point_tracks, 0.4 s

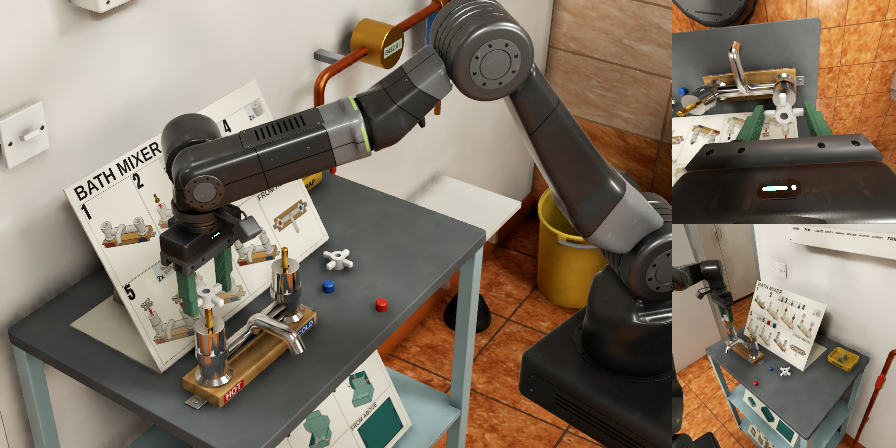R -174 95 1428, 1 83 56, -58 46 -67, 57. Base. Camera 1046, 0 -83 -56
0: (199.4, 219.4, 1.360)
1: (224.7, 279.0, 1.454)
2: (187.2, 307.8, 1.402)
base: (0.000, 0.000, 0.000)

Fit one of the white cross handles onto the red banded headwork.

0: (200.1, 222.9, 1.363)
1: (223.2, 283.8, 1.453)
2: (190.3, 309.2, 1.408)
